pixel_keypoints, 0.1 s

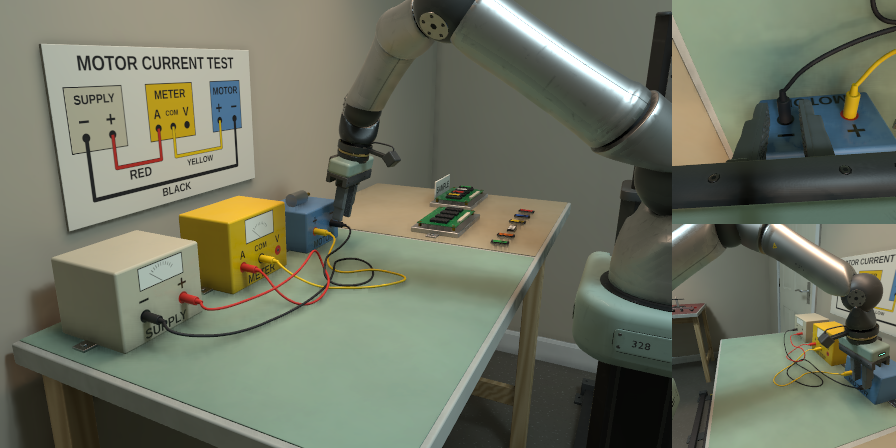R 13 -24 1143, -17 91 37, -49 25 -84, 26. Base. Camera 363, -1 -96 -28

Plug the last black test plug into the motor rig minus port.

R528374479525452495507464464
